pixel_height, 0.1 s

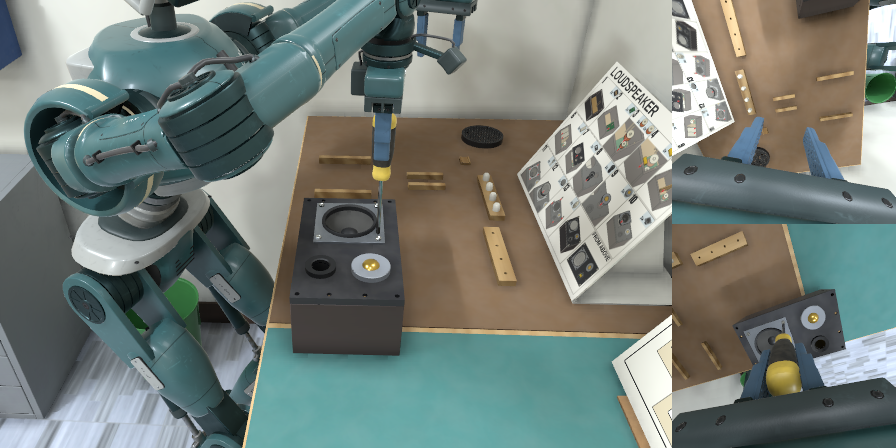R 66 373 733, 0 100 1, -14 1 -99, 29. L 187 346 1053, 1 100 -1, -90 1 43, 52. Base. Camera 656, 0 57 82, 100 0 0

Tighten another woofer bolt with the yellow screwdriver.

R382145281500500500471 L437050310 B500500500
